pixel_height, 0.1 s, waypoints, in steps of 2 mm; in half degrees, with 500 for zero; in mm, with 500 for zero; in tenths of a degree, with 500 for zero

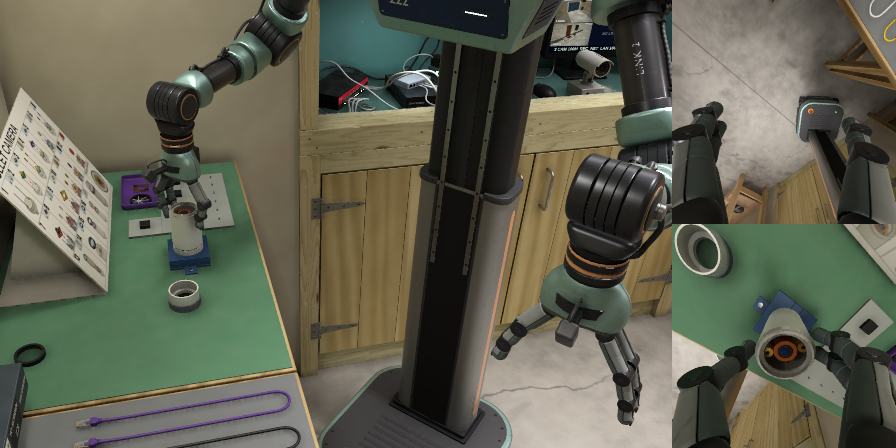R -280 685 1113, -1 100 0, -81 -1 59, 61, tips 0 -39 145, 12 39 146, -12 39 146. L 271 538 544, 0 100 0, -82 0 58, 126, tips 0 75 145, 12 -74 147, -12 -74 147. Base. Camera 1627, 1 53 85, 100 -3 0

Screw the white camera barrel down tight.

R184214471500393500499t500500500i500500500m500501500 L562375544500500500500 B500500500
